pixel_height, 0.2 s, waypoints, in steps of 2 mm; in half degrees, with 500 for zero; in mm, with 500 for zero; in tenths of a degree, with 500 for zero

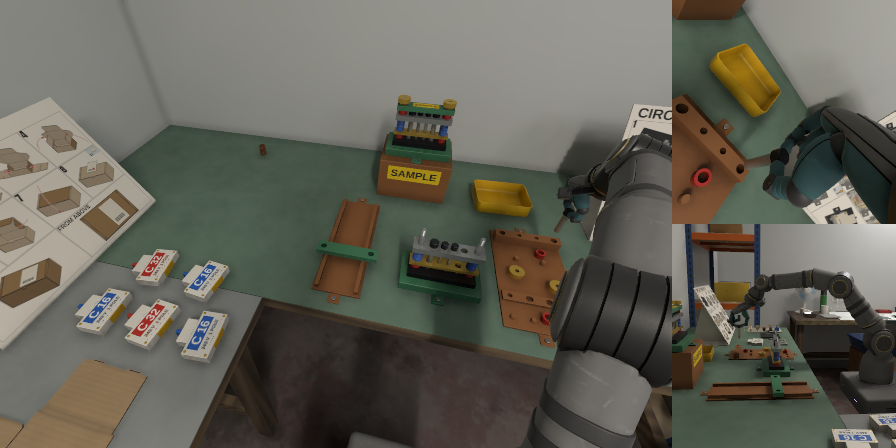R 477 437 490, 16 99 -4, 24 0 97, 6, tips 15 25 90, 15 50 92, 6 38 52. Base. Camera 1345, 0 69 73, 100 0 0

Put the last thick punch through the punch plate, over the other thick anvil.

R556208469501500500494t501505498i501494498m500500500 B500500500
